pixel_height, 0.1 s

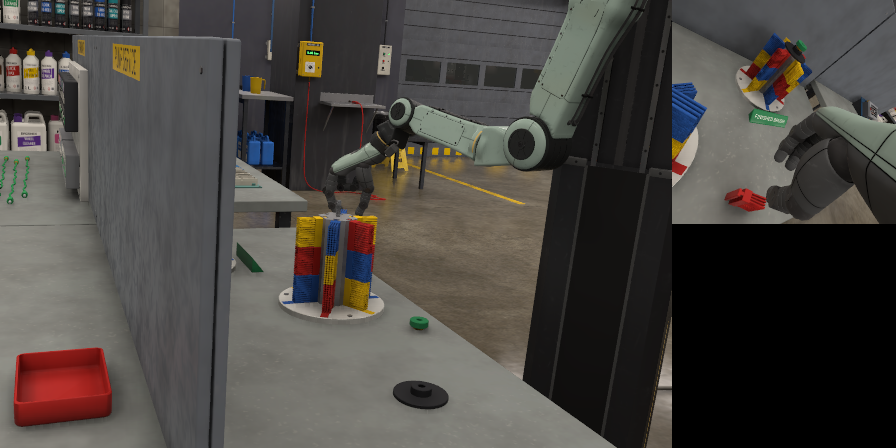R 55 342 1638, 4 99 13, -96 -1 30, 33, tips 20 30 148, 31 83 150, 8 82 150, -13 48 79. Base. Camera 510, 2 23 97, 100 -7 0

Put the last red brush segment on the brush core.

R350219136503486499499t500500500r500500500 B500500500
